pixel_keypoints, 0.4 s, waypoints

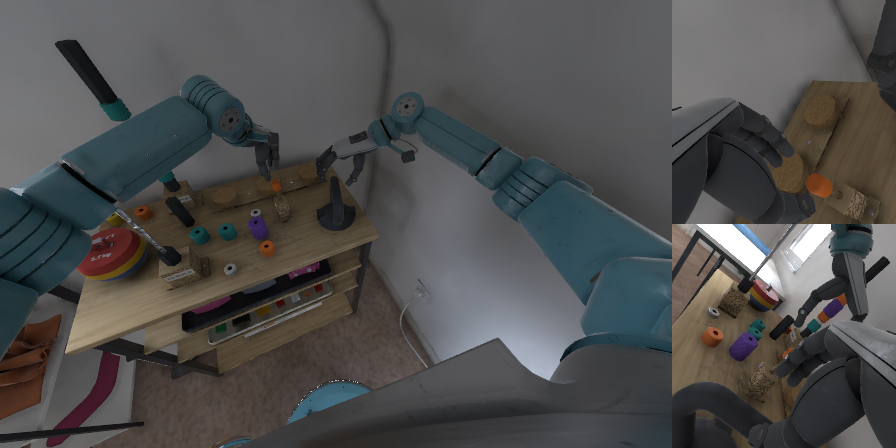R 1 -117 585, -31 63 71, -95 -13 -30, 54, tips 15 12 124, 21 81 125, 4 81 125. L -165 -140 567, 1 63 78, -8 77 -63, 42, tips 15 -19 124, 21 -75 125, 4 -76 125. Base. Camera 532, 0 -63 -78

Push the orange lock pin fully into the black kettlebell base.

R519371507516437509487428502t500500500i500500500m500500500 L424349508433431505440405511t500500500i500501500m500500500 B500500500
